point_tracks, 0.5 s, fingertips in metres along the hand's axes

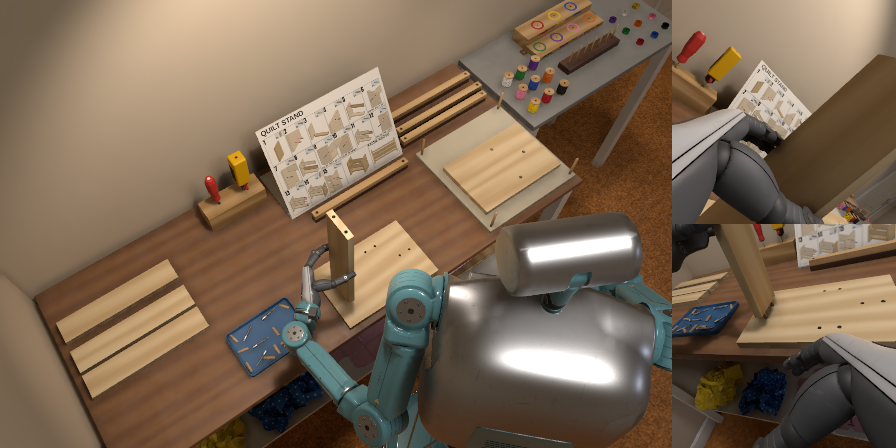R 223 274 1603, -56 80 22, -53 -55 65, 96, tips 15 -12 123, 21 104 125, 4 107 125. L 8 94 1535, 82 -50 27, 57 69 -44, 84, tips 17 2 125, 21 -97 126, 4 -97 126. Base. Camera 2397, -2 -51 -86
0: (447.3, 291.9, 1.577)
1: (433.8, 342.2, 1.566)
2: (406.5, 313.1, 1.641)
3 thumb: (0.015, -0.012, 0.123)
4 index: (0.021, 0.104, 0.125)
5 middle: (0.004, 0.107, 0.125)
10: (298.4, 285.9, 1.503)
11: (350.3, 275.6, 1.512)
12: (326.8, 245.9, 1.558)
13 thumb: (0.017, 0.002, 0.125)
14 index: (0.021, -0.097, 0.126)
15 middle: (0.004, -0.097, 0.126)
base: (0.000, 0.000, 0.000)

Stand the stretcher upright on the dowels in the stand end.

0: (447.3, 291.8, 1.577)
1: (433.8, 342.1, 1.566)
2: (406.6, 313.0, 1.641)
4 index: (0.021, 0.106, 0.124)
10: (299.6, 285.0, 1.502)
11: (349.9, 272.6, 1.514)
12: (329.6, 247.1, 1.554)
13 thumb: (0.016, -0.038, 0.122)
14 index: (0.020, -0.069, 0.126)
15 middle: (0.004, -0.084, 0.125)
